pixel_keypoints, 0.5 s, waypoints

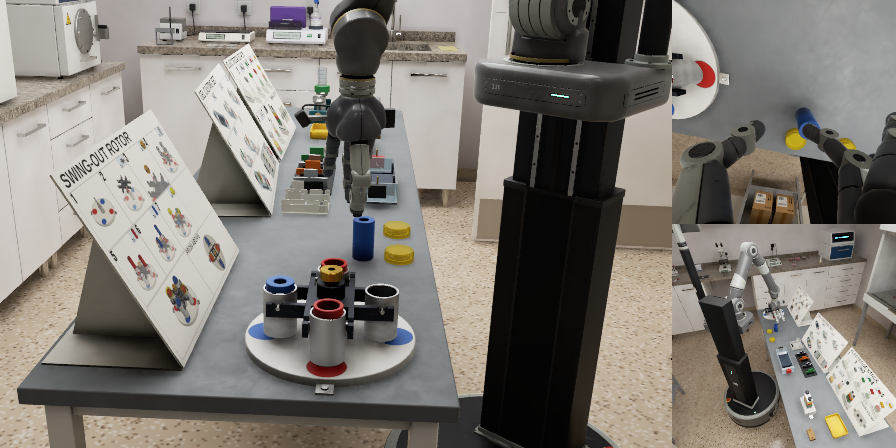R 31 -48 1275, -2 94 33, -13 -33 93, 49, tips 0 -37 176, 30 124 157, 0 35 178, -30 122 159. Base. Camera 519, 2 -94 -34

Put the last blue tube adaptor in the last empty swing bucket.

R530346538531452540525436535t500500500i500500500m500500500r500503497 B500500500
